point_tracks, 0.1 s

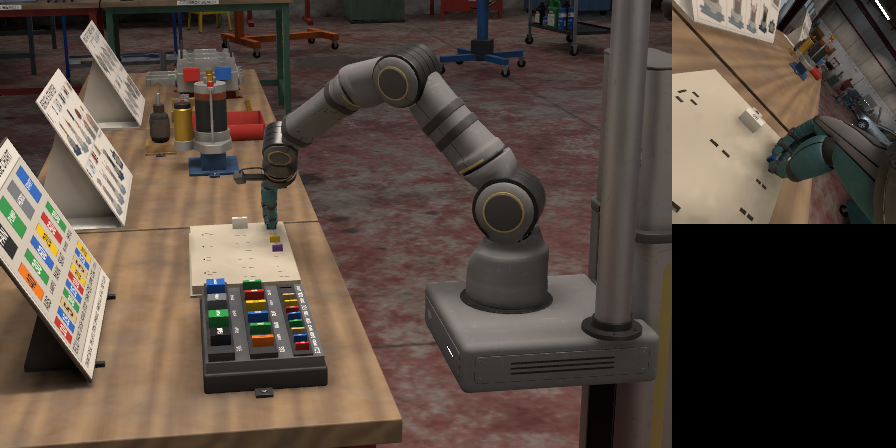R -125 -6 2162, 0 93 36, -14 -35 93, 6, tips 13 31 105, 20 49 105, 5 49 105. Base. Camera 628, -1 -96 -29
0: (269.0, 160.7, 2.119)
1: (270.9, 222.4, 2.150)
2: (269.8, 217.7, 2.174)
3: (0.013, 0.031, 0.105)
4: (0.020, 0.049, 0.105)
5: (0.005, 0.049, 0.105)
base: (0.000, 0.000, 0.000)

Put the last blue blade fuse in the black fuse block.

0: (268.9, 160.7, 2.119)
1: (270.7, 221.9, 2.153)
2: (269.8, 218.1, 2.172)
3: (0.013, 0.037, 0.105)
4: (0.020, 0.045, 0.105)
5: (0.005, 0.044, 0.105)
base: (0.000, 0.000, -0.001)
